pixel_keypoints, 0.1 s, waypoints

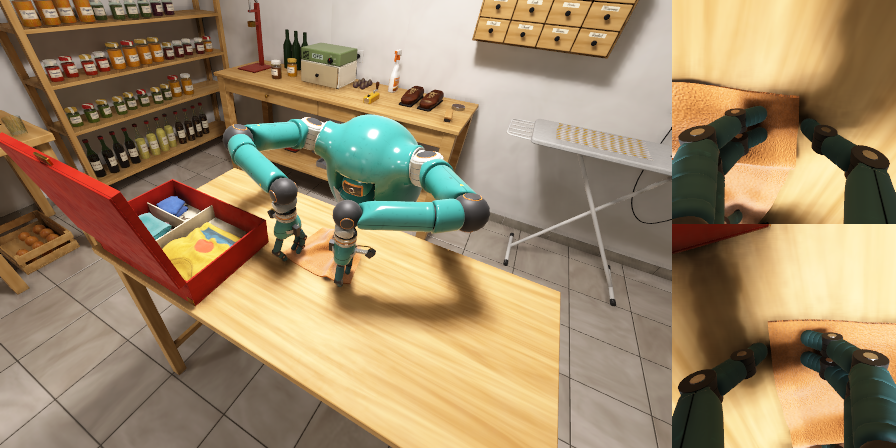R -143 89 985, -2 74 67, 65 -50 57, 31, tips 0 -25 145, 12 24 146, -12 24 146. L 18 151 921, -4 74 67, -26 64 -72, 32, tips 0 25 146, 12 -24 146, -12 -24 147. Base. Camera 714, 5 -78 -63

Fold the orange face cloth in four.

R452498503450547506460535500t500504500i500496500m500496500 L508534502504584507507568499t500496500i500505500m500504500 B500499500
